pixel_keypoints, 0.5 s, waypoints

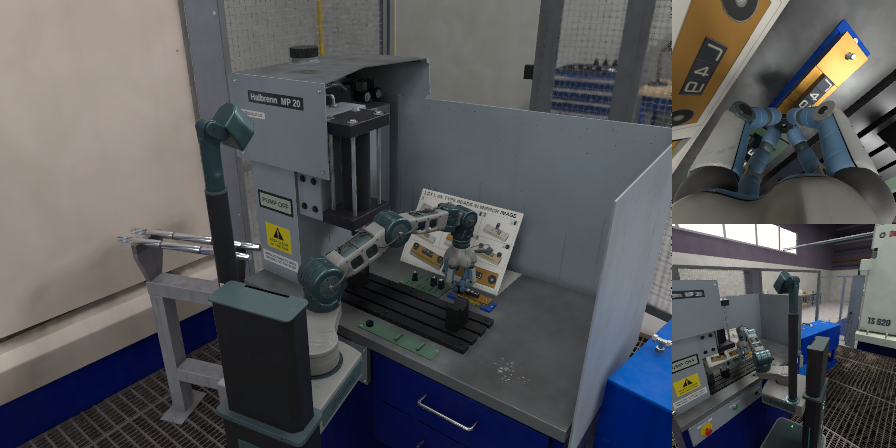R 428 216 1893, 3 91 42, -72 31 -62, 17, tips 0 -18 157, 18 0 157, 0 19 157, -19 0 157. Base. Camera 1034, -4 -91 -42

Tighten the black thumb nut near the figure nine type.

R622540498622581502618590494t500496500i504500500m500504500r496500500 B500500500
